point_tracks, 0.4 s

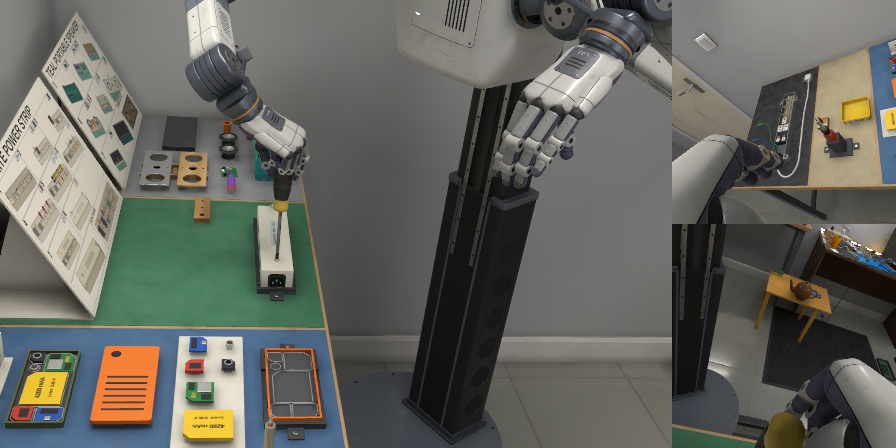R -91 -90 1402, -5 72 69, 99 15 -8, 14, tips 15 27 124, 15 67 125, 6 45 63, -10 43 56, -22 41 51. L 234 -75 952, -10 87 49, 78 -24 58, 96, tips 15 12 123, 21 -106 124, 4 -106 125, -13 -107 122, -28 -104 102. Base. Camera 846, 10 -87 -49
0: (282.3, 114.3, 1.318)
1: (272.4, 169.3, 1.403)
2: (291.9, 172.1, 1.400)
3: (0.015, 0.027, 0.124)
4: (0.015, 0.067, 0.125)
5: (0.006, 0.045, 0.063)
6: (-0.010, 0.043, 0.056)
7: (-0.022, 0.041, 0.051)
10: (559.0, 59.9, 0.893)
11: (565.4, 149.4, 0.986)
12: (502.3, 168.7, 0.919)
13: (0.015, 0.012, 0.123)
14: (0.021, -0.106, 0.124)
15: (0.004, -0.106, 0.125)
16: (-0.013, -0.107, 0.122)
17: (-0.028, -0.104, 0.102)
base: (0.000, 0.000, 0.000)

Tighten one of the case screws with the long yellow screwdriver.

0: (275.6, 112.6, 1.324)
1: (278.7, 169.6, 1.407)
2: (288.0, 173.3, 1.397)
3: (0.017, 0.051, 0.116)
4: (0.019, 0.043, 0.116)
5: (0.006, 0.045, 0.064)
6: (-0.010, 0.042, 0.057)
7: (-0.022, 0.041, 0.052)
10: (558.8, 60.1, 0.893)
11: (565.4, 149.5, 0.986)
12: (502.2, 168.8, 0.919)
